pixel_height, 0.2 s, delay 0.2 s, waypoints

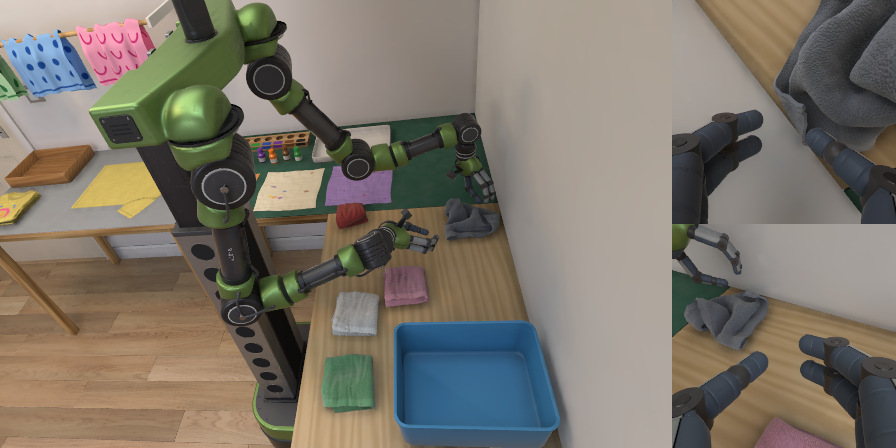R 108 896 901, 80 50 33, 40 -3 -92, 25, tips 0 -21 145, 12 20 147, -12 20 147. L 312 968 1115, 30 77 -57, -35 64 68, 34, tips 0 27 145, 12 -25 147, -12 -25 147. Base. Camera 1062, -11 66 74, 99 17 0

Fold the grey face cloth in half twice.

R427236166499500500501t500499500i500500500m500500501 L485205067502517502501t500500500i500500500m500500500 B500500500
